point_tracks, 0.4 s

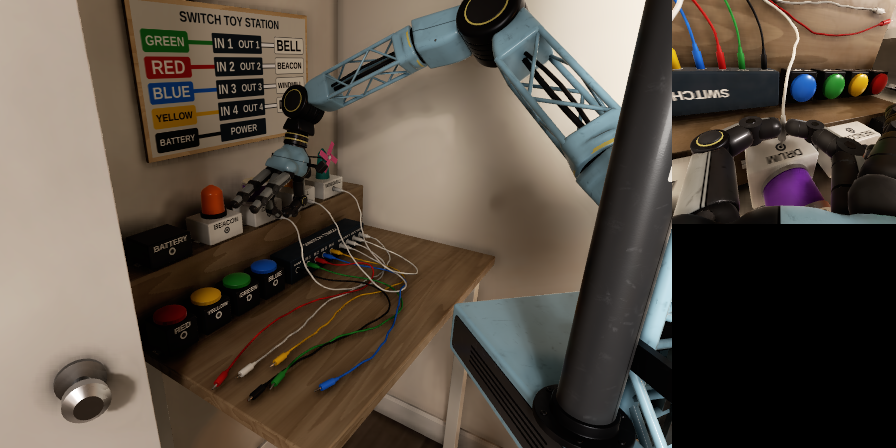R -138 -20 1076, -21 98 6, -54 -7 -84, 3, tips 0 -15 159, 30 126 155, 0 11 161, -30 126 155. Base. Camera 528, 0 -94 -35
0: (289.4, 167.6, 1.069)
1: (282.5, 215.5, 1.086)
2: (276.5, 214.7, 1.066)
3: (0.000, -0.015, 0.159)
4: (0.030, 0.126, 0.155)
5: (0.000, 0.011, 0.161)
6: (-0.030, 0.126, 0.155)
base: (0.000, 0.000, 0.000)

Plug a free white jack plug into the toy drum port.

0: (287.2, 167.2, 1.074)
1: (279.9, 214.8, 1.089)
2: (274.7, 214.2, 1.073)
3: (0.000, 0.007, 0.143)
5: (0.000, -0.024, 0.132)
6: (-0.030, 0.126, 0.156)
